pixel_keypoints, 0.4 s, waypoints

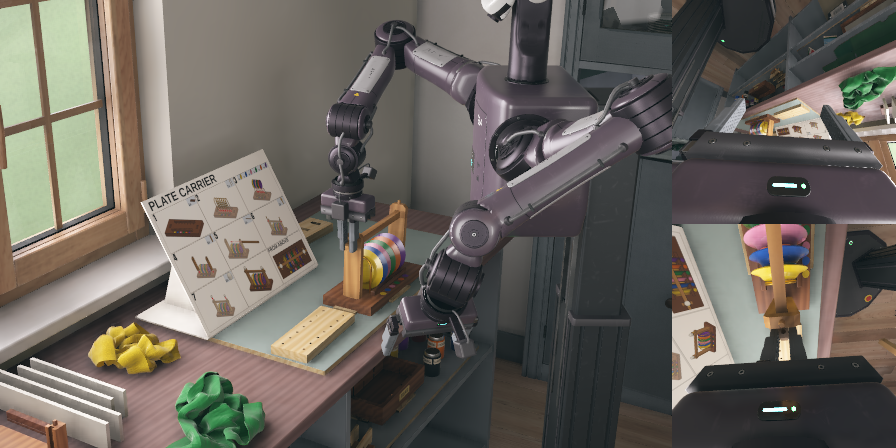R 28 47 2094, 2 92 39, 87 18 -47, 13. L 140 191 1531, -15 56 81, -97 9 -24, 110. Base. Camera 973, 0 -93 -36

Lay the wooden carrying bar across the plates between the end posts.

R511455501503527502521532499 L603620500 B500500500
